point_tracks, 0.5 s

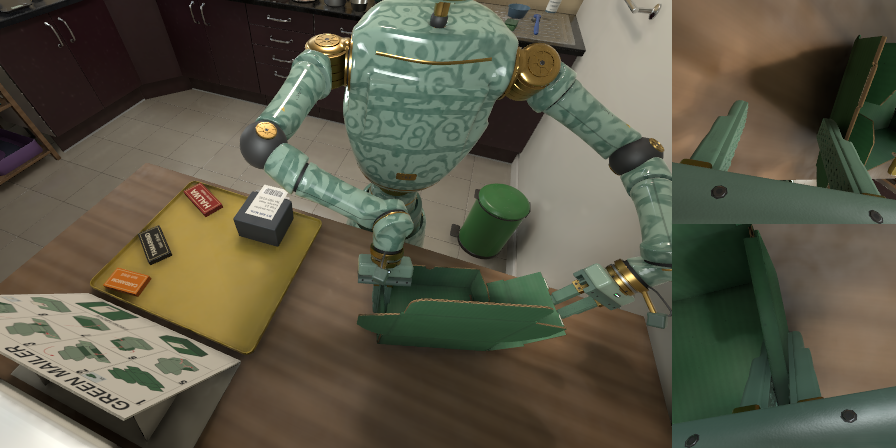R 99 186 711, -5 91 40, -100 -6 2, 9. L 480 182 687, -59 57 57, -81 -42 -41, 60. Base. Camera 702, 2 -64 -77
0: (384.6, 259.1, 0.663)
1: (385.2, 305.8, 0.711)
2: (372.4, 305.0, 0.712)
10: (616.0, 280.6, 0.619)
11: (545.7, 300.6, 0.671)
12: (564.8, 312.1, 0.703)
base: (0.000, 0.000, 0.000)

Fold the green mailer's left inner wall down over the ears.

0: (384.6, 259.7, 0.664)
1: (383.0, 306.1, 0.712)
2: (374.2, 305.5, 0.712)
10: (586.7, 267.9, 0.594)
11: (515.4, 288.2, 0.641)
12: (534.9, 302.1, 0.675)
